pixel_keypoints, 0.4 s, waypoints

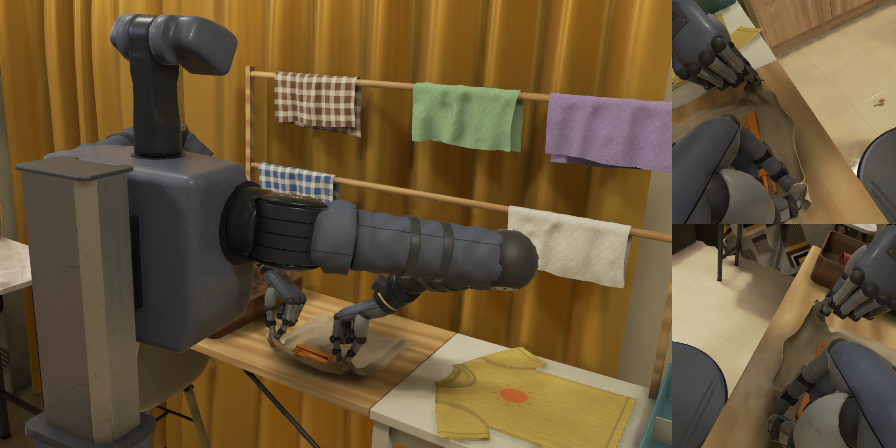R 15 270 1328, -22 97 -2, -83 -18 53, 0, tips 15 41 123, 16 56 124, 7 45 65, -10 43 58, -22 41 52. L -132 237 1435, -21 98 2, -81 -19 55, 0, tips 15 -40 123, 16 -55 124, 7 -45 65, -10 -42 58, -22 -42 52. Base. Camera 680, 4 -96 -28

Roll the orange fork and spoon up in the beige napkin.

R530607524516693511508688511t501502499i500498499m500500500r500500500l500500499 L461577521441653509447657509t500499499i500503499m500500500r500500500l501501499 B500500500
